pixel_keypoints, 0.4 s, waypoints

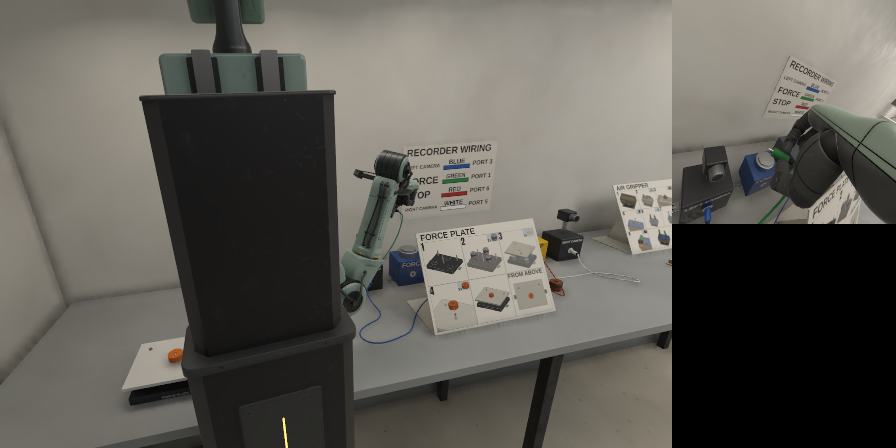R 185 -37 1089, 0 78 63, 52 -54 66, 2, tips 24 39 129, 26 66 130, 8 54 76, -14 52 68. Base. Camera 1480, -3 -94 -34

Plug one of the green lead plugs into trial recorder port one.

R581462584581514561584511553t501507497i501493496m500499501r500499500 B500500500
